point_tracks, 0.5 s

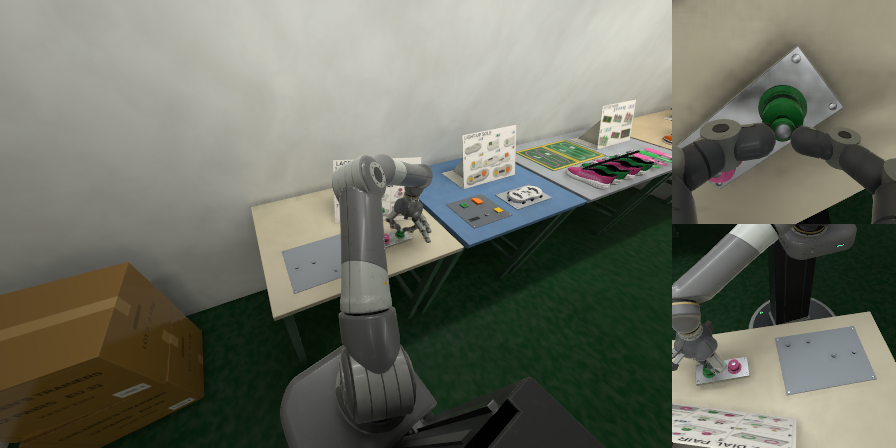R 297 25 1011, 0 72 70, 94 24 -24, 10, tips 0 -19 158, 30 115 165, 0 15 161, -30 115 165. Camera 777, 0 -72 -70
0: (406.6, 208.4, 0.928)
1: (397.3, 227.8, 1.015)
2: (404.1, 229.5, 1.008)
3: (0.000, -0.019, 0.158)
4: (0.030, 0.115, 0.165)
5: (0.000, 0.015, 0.161)
6: (-0.030, 0.115, 0.165)

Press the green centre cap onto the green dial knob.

0: (406.2, 209.8, 0.933)
1: (398.1, 229.2, 1.020)
2: (402.5, 230.3, 1.015)
3: (0.000, -0.018, 0.157)
5: (0.000, 0.013, 0.159)
